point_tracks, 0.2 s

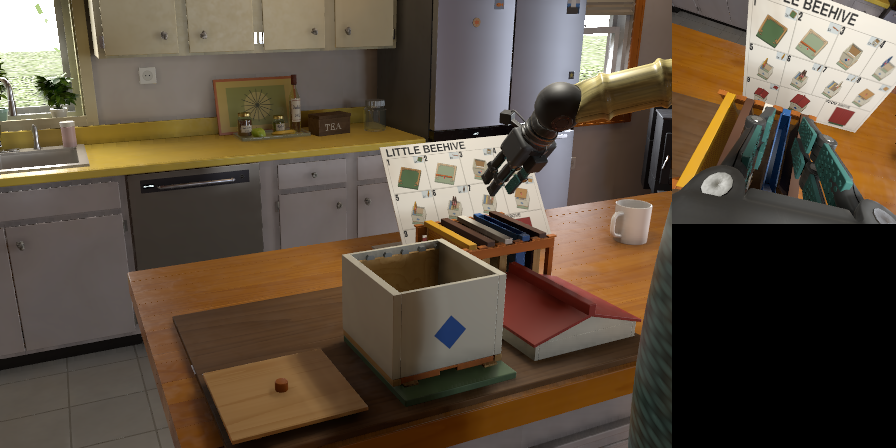R 342 -90 1365, -26 52 81, 92 -12 37, 33. Base. Camera 567, -1 -95 -30
0: (528.1, 143.9, 1.267)
1: (488.8, 180.9, 1.355)
2: (510.0, 178.5, 1.374)
base: (0.000, 0.000, 0.000)

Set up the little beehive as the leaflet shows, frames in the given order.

0: (527.5, 154.0, 1.281)
1: (488.9, 190.0, 1.370)
2: (509.9, 187.3, 1.389)
